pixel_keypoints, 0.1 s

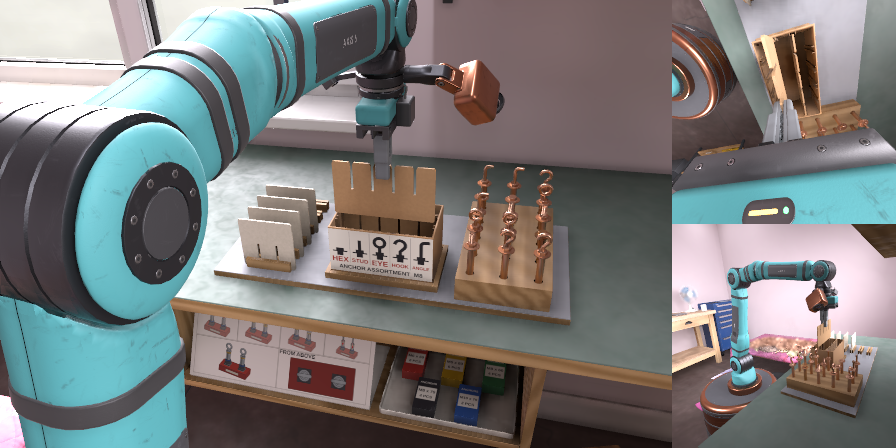R 72 -82 909, 7 85 53, 30 -52 80, 2. Base. Camera 613, -6 -85 -53

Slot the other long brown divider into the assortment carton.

R544312507545429508547421504 B500500500
